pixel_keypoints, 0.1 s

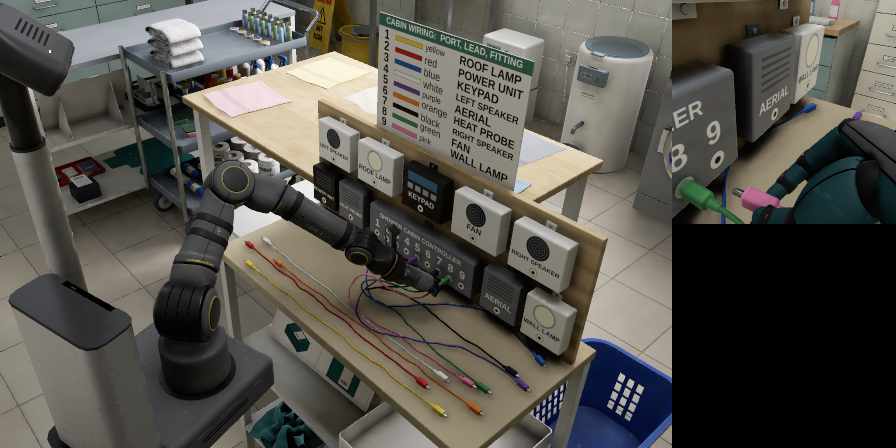R 222 148 1522, 44 37 82, 73 38 -57, 2, tips 14 28 104, 13 47 105, 6 38 53. Base. Camera 1054, -1 -83 -56

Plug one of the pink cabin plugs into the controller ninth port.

R590573508608597502613602504t501512496i502488495m500500500 B500500500
